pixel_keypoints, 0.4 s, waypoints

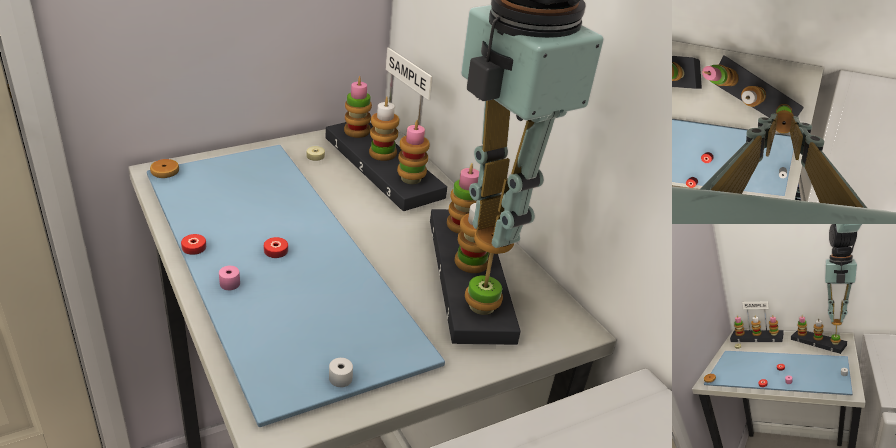R 192 -7 862, -2 81 58, 42 54 -73, 27. Camera 659, 2 -81 -58

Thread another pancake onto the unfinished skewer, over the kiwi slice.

R666437550641542545663575547
